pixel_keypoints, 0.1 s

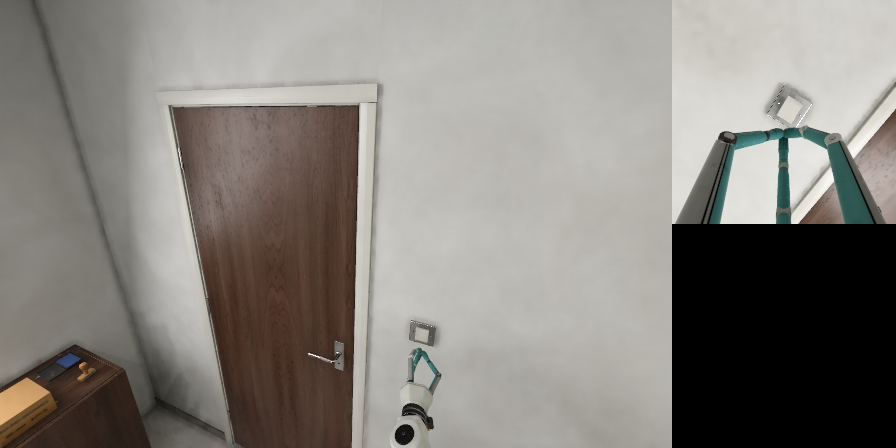R 265 406 939, 33 -34 88, -95 -8 32, 0, tips 0 -7 199, 5 2 200, -5 2 200. Base. Camera 1984, 0 -93 -36

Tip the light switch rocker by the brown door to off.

R580714568587674560578671562t500504499i495496498m505496498 B500500500
